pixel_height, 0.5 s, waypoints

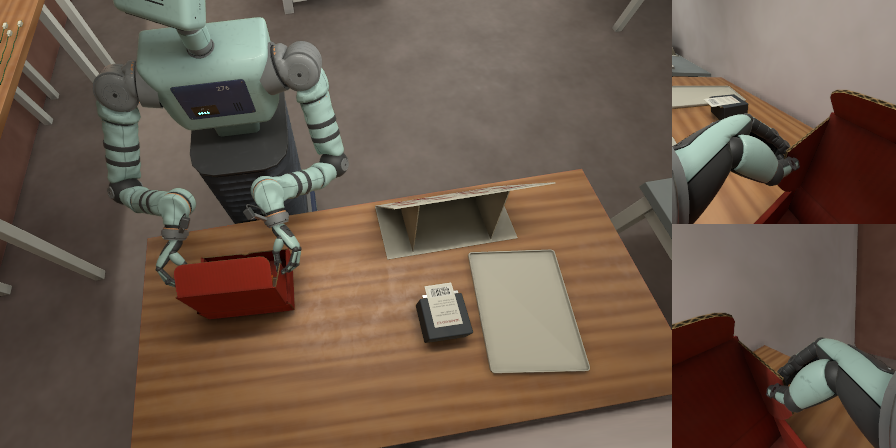R -427 867 252, 50 53 -68, -80 -1 -60, 0, tips 15 31 103, 17 42 104, 6 42 104. L -175 865 286, -31 53 -79, -93 0 36, 0, tips 15 -35 103, 17 -46 104, 4 -45 103. Base. Camera 1053, -4 90 43, 100 4 0

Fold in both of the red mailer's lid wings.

R199273157487509491500t502525487i499484491m498492496 L271264159485491505500t502478489i499515492m500505498 B500500500
